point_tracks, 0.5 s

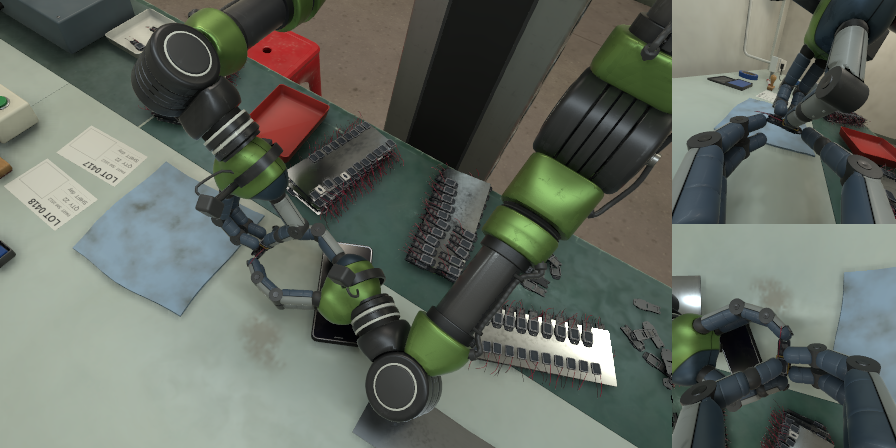R -94 27 608, 5 77 63, -92 -21 32, 3, tips 0 -10 128, 12 8 129, -12 11 131. L -85 37 612, -88 -40 26, 47 -81 34, 37, tips 0 28 146, 12 -27 147, -12 -26 147. Camera 621, 9 -54 -84
0: (248.4, 165.8, 0.532)
1: (271.2, 245.7, 0.604)
2: (255.8, 241.7, 0.612)
3: (0.000, -0.010, 0.128)
4: (0.012, 0.008, 0.129)
5: (-0.012, 0.011, 0.131)
10: (351.6, 290.9, 0.581)
11: (281.8, 233.4, 0.622)
12: (259.4, 269.5, 0.603)
13: (0.000, 0.028, 0.146)
14: (0.012, -0.027, 0.147)
15: (-0.012, -0.026, 0.147)

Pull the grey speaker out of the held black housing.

0: (248.3, 166.0, 0.532)
1: (270.0, 245.6, 0.605)
2: (256.7, 242.2, 0.611)
3: (0.000, -0.008, 0.127)
4: (0.012, 0.008, 0.130)
5: (-0.012, 0.007, 0.129)
10: (352.0, 290.1, 0.581)
11: (281.5, 232.9, 0.621)
12: (259.4, 268.8, 0.601)
